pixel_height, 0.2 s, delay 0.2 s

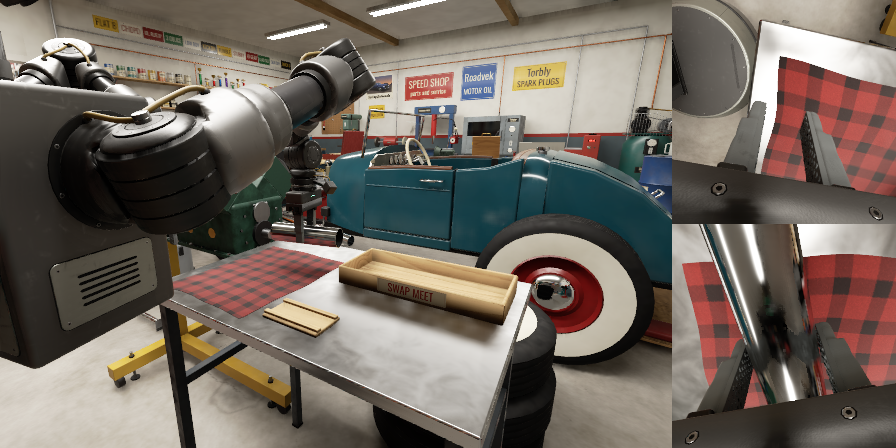R -84 252 880, 0 100 -1, -40 -1 -92, 52. L -413 239 794, 0 100 0, 59 0 81, 30. Base. Camera 357, 0 25 97, 100 1 0

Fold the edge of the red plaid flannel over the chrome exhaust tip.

R305233109501500500490 L163240120501500500500 B502500500
